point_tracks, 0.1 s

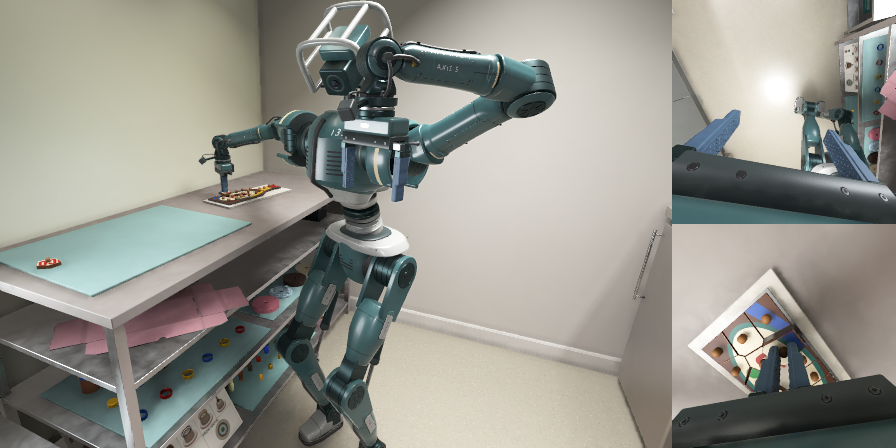R -501 -156 1723, -2 94 33, -52 -29 80, 11. L 63 -65 678, -3 95 32, -65 -26 71, 110. Base. Camera 1335, 3 -95 -32
0: (221.7, 161.7, 1.684)
1: (224.7, 189.0, 1.710)
2: (222.7, 187.5, 1.736)
10: (374.5, 115.8, 0.639)
11: (345.6, 179.5, 0.724)
12: (398.8, 193.7, 0.631)
base: (0.000, 0.000, 0.000)

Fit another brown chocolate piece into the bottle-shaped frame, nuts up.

0: (221.9, 162.6, 1.686)
1: (224.8, 189.9, 1.713)
2: (222.9, 188.5, 1.737)
